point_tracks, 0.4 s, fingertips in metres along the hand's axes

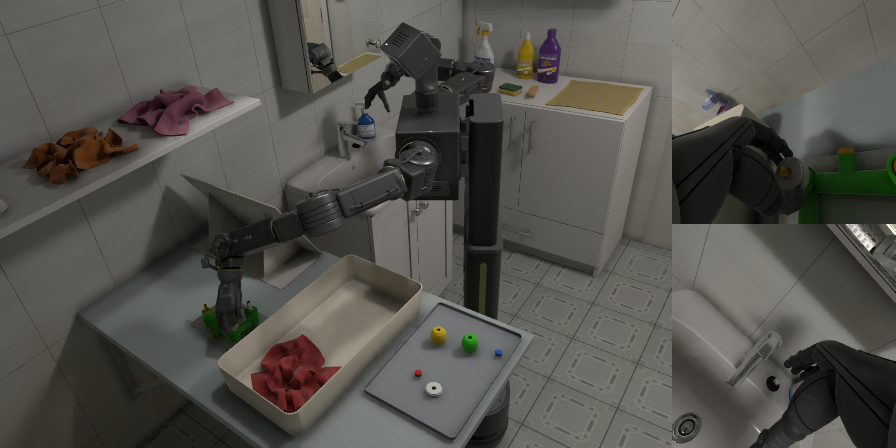R 160 -448 2136, 11 83 55, -80 -25 54, 81, tips 13 -10 103, 18 89 104, 3 90 105, -11 90 102, -24 88 86. L -275 258 1434, 12 83 55, 12 -56 82, 33, tips 13 -16 104, 20 -62 105, 5 -61 105, -9 -34 55, -18 -33 50. Base. Camera 1038, -11 -82 -55
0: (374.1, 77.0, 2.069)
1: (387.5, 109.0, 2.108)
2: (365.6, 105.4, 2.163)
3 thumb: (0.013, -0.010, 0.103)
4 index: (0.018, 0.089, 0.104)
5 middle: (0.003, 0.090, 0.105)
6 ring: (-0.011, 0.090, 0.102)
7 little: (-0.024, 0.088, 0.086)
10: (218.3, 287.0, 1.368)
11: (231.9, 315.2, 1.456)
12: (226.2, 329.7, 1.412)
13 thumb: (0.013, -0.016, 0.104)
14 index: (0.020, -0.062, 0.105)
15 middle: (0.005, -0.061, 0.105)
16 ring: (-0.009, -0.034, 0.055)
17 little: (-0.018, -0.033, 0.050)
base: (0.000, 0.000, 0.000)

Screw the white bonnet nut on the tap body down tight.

0: (374.2, 77.0, 2.069)
1: (387.6, 109.0, 2.108)
2: (365.7, 105.4, 2.163)
10: (218.5, 287.1, 1.368)
11: (235.1, 318.6, 1.443)
12: (223.4, 325.9, 1.425)
13 thumb: (0.013, -0.029, 0.101)
14 index: (0.019, -0.055, 0.104)
15 middle: (0.005, -0.056, 0.103)
16 ring: (-0.009, -0.034, 0.052)
17 little: (-0.017, -0.033, 0.046)
